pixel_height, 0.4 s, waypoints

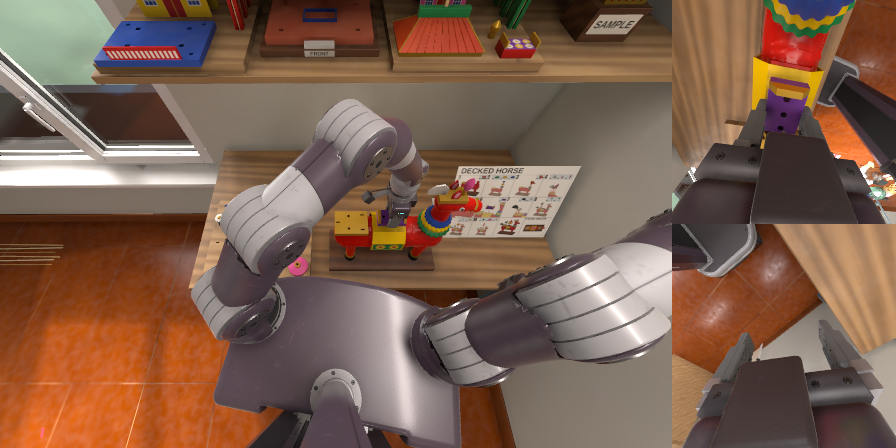R 462 751 137, 1 100 1, 51 -2 86, 94. L 167 680 376, 1 100 1, 0 1 -100, 47. Base. Camera 962, 0 89 46, 100 0 0

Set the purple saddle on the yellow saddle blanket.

R498301212 L390217271500501500497 B500500500
